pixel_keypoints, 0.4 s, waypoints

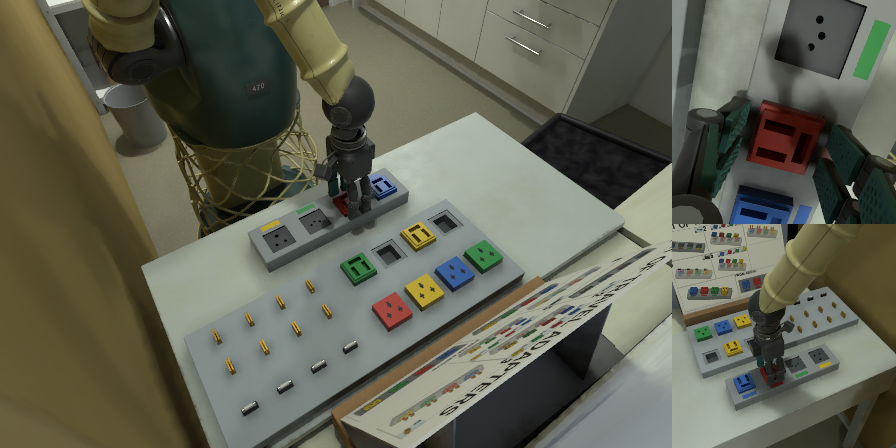R 27 -54 878, 3 63 78, -52 -65 55, 64. Camera 705, -4 -63 -77

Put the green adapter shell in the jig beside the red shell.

R514405442526494447504453450
